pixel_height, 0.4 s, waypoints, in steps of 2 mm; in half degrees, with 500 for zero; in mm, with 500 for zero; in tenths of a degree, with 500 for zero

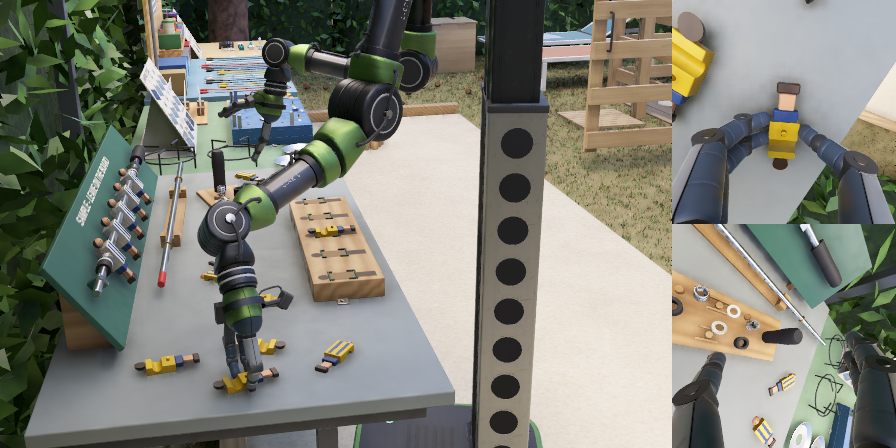R -262 518 2082, -68 71 19, -54 -66 51, 126, tips 0 -75 146, 12 74 147, -12 74 147. L -161 676 1146, 0 100 0, 40 0 -92, 29, tips 0 23 145, 12 -23 146, -12 -23 146. Base. Camera 1514, -1 35 94, 100 3 0

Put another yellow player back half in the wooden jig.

R239134498t500500500i500500500m500500500 L250351435499501498484t500492498i500508498m500507498 B500500500
